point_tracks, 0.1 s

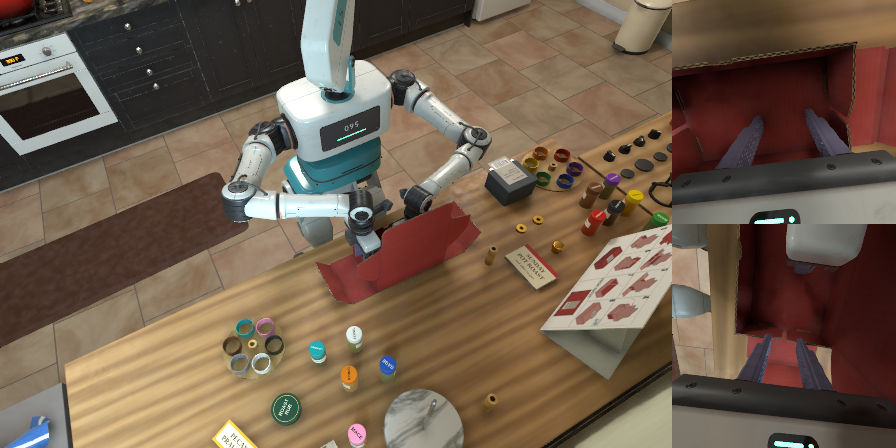R 81 104 1272, 8 58 81, 44 71 -55, 42. L 241 90 1357, 7 61 79, 89 -40 22, 71. Base. Camera 1166, -7 -60 -80
0: (361.3, 235.3, 1.175)
1: (357.5, 250.1, 1.289)
2: (367.2, 265.8, 1.255)
10: (413.5, 228.7, 1.262)
11: (423.0, 245.3, 1.367)
12: (398.5, 257.1, 1.347)
base: (0.000, 0.000, 0.000)

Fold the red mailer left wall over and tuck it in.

0: (361.3, 237.9, 1.183)
1: (357.0, 252.0, 1.297)
2: (366.8, 268.0, 1.263)
10: (415.6, 224.5, 1.247)
11: (420.8, 243.4, 1.349)
12: (404.5, 251.4, 1.335)
